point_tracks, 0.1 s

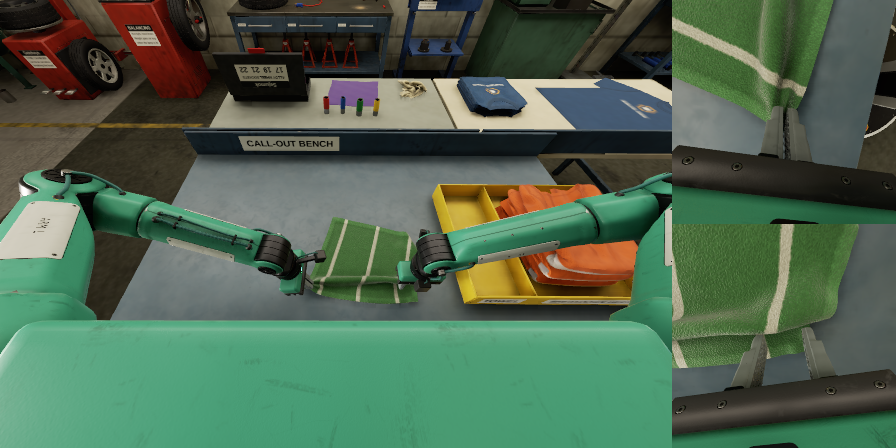R 217 180 662, 0 56 83, 100 1 0, 38. L -81 179 670, 30 54 79, -5 83 -55, 3. Base. Head 0 56. Camera 1498, 0 -56 -83
0: (421.6, 268.2, 0.563)
1: (398.7, 283.9, 0.662)
2: (418.3, 284.1, 0.662)
10: (289.5, 267.7, 0.575)
11: (307.4, 286.9, 0.664)
12: (308.3, 279.2, 0.676)
base: (0.000, 0.000, 0.000)
head: (0.001, 0.976)

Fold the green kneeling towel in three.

0: (421.4, 268.3, 0.563)
1: (398.3, 284.0, 0.663)
2: (418.5, 284.1, 0.662)
10: (289.5, 267.7, 0.575)
11: (307.5, 286.3, 0.664)
12: (308.2, 279.7, 0.675)
